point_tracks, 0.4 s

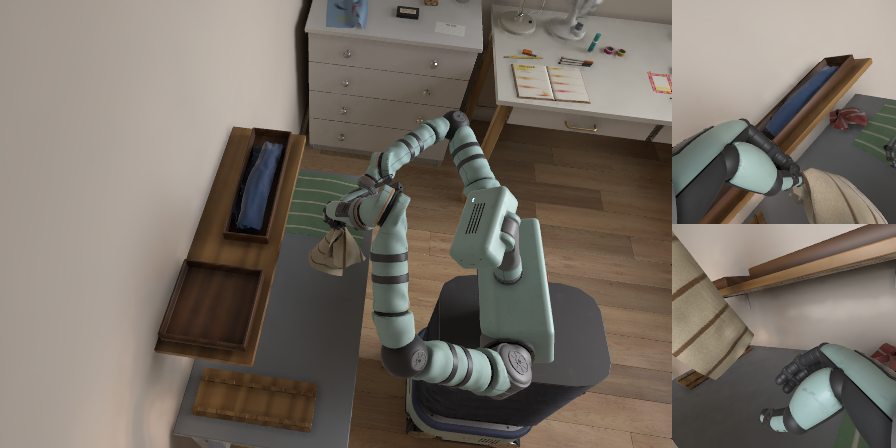R 37 6 1400, -2 100 -3, -99 -2 -11, 30, tips 13 18 105, 17 61 105, 3 60 105. L 6 -1 1111, -3 40 92, 94 33 -11, 0, tips 14 -31 105, 17 -42 105, 4 -37 103. Base. Camera 2111, 4 -55 -83
0: (349.0, 182.5, 1.403)
1: (357.0, 225.3, 1.403)
2: (339.4, 224.9, 1.398)
3: (0.013, 0.018, 0.105)
4: (0.017, 0.061, 0.105)
5: (0.003, 0.060, 0.105)
10: (339.8, 198.7, 1.001)
11: (341.8, 224.0, 1.110)
12: (333.4, 221.0, 1.113)
13: (0.014, -0.031, 0.105)
14: (0.017, -0.042, 0.105)
15: (0.004, -0.037, 0.103)
base: (0.000, 0.000, 0.000)

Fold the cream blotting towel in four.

0: (349.0, 182.5, 1.403)
1: (357.0, 225.3, 1.403)
2: (339.3, 224.9, 1.397)
10: (339.8, 198.6, 1.001)
11: (341.8, 223.9, 1.110)
12: (333.4, 221.0, 1.113)
13: (0.015, -0.049, 0.099)
14: (0.016, -0.031, 0.101)
15: (0.004, -0.036, 0.103)
